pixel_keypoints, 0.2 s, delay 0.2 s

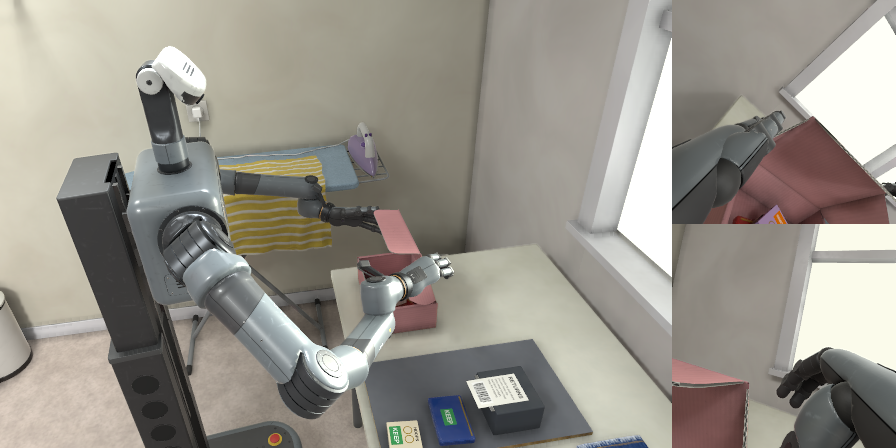R 231 126 1298, 34 24 91, 79 -60 -14, 55, tips 17 11 124, 27 82 124, 6 83 125, -16 82 121. L 85 22 1544, 39 59 -71, -91 15 -38, 28, tips 59 -103 74, 33 -142 97, 6 -153 102, -22 -142 100. Base. Camera 1034, -5 -85 -53

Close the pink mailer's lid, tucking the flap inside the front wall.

R575555516572579515595554515t500500500i500500500r500500500 L510483487517520486534516488t500500500i500500500m500500499r500498496 B500500500
